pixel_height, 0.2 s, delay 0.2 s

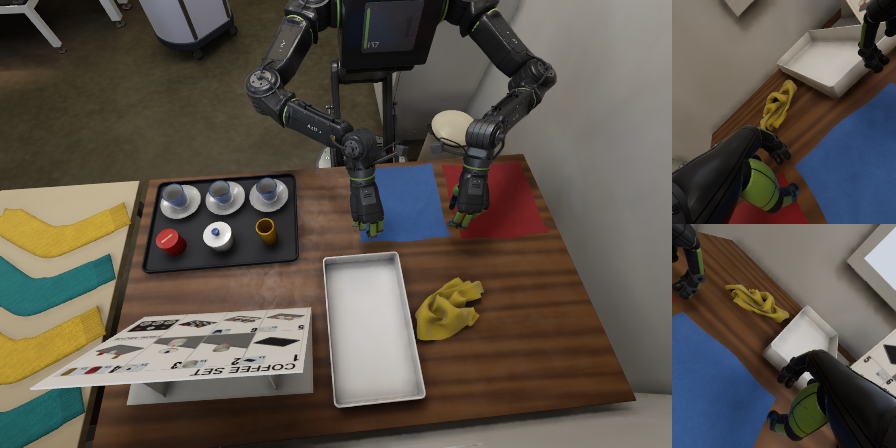R 96 729 367, 1 100 0, 23 0 -97, 39, tips 15 18 124, 23 72 125, 6 73 125, -10 40 66, -22 39 60. L 326 729 393, 1 100 1, 4 -1 100, 34, tips 15 -23 124, 23 -72 125, 6 -72 125, -10 -40 66, -21 -39 60. Base. Camera 802, 1 90 44, 100 -1 0

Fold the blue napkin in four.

R367226045500500500494t500504500i500496500m500496500r500500500l500500499 L446220043499501501498t500500500i500502500m501501500r500500501l501500500 B500500500
